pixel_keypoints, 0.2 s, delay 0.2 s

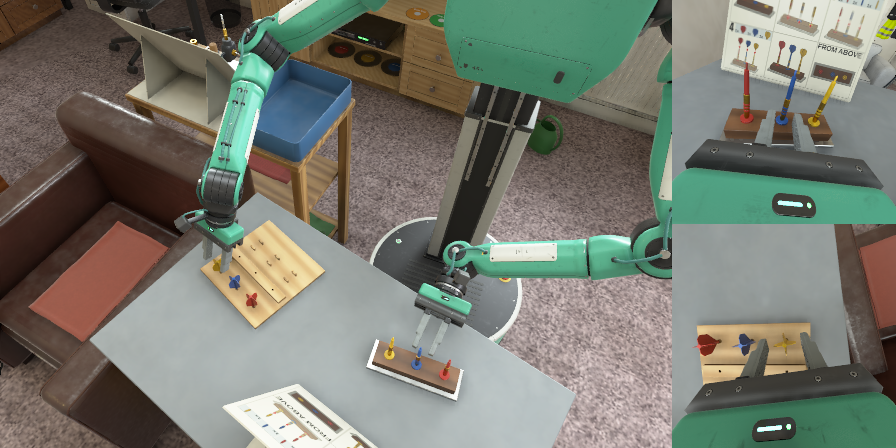R -284 86 1119, -21 78 58, -79 -49 37, 48. L 186 256 993, -46 84 -30, -88 -38 29, 26. Base. Camera 1012, 0 -60 -80

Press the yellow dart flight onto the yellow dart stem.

R385499509391569509371547508 L609605500577673500597687500 B500500500
